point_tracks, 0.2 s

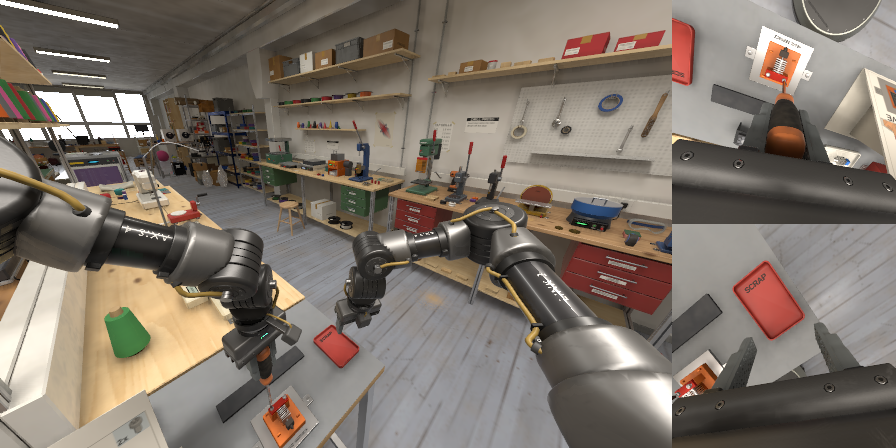R 46 290 645, -11 75 65, 93 -15 33, 70. L -152 297 469, 0 92 40, -61 31 -73, 29. Base. Camera 673, 0 -91 -40
0: (358.5, 301.8, 0.567)
1: (336.7, 328.6, 0.630)
2: (364.9, 319.1, 0.660)
10: (254.4, 322.5, 0.421)
11: (252.1, 374.4, 0.451)
12: (272.0, 356.1, 0.487)
base: (0.000, 0.000, 0.000)

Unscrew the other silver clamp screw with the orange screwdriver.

0: (358.5, 301.9, 0.567)
1: (336.7, 328.7, 0.630)
2: (364.9, 319.3, 0.660)
10: (254.7, 325.0, 0.422)
11: (258.8, 371.0, 0.463)
12: (266.4, 363.1, 0.478)
